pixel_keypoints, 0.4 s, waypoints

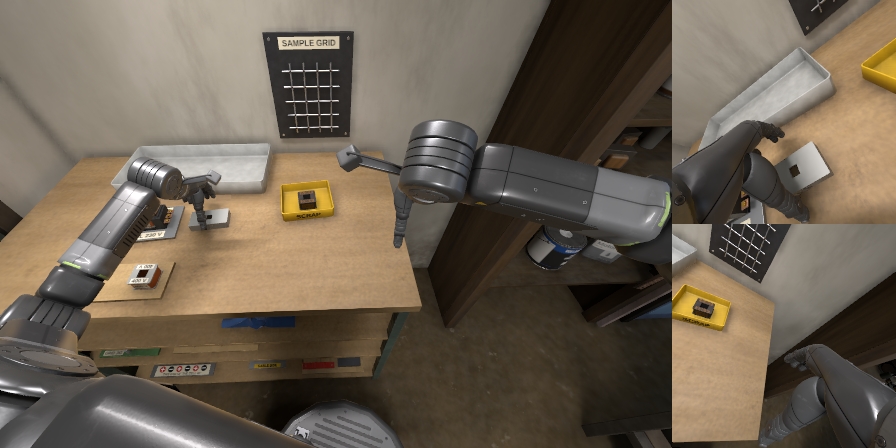R 124 -13 506, 0 66 75, 30 -71 63, 96, tips 15 -12 123, 21 106 124, 4 106 125, -13 107 122, -28 104 102. L -360 -41 760, 0 66 75, 16 74 -65, 96, tips 15 12 123, 24 -106 124, 6 -106 125, -10 -41 66, -21 -39 60. Base. Camera 591, 0 -66 -75

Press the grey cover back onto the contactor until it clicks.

R580408500 L356436523369507525376467515t500490501i500515501m500511500l499500500 B500500500
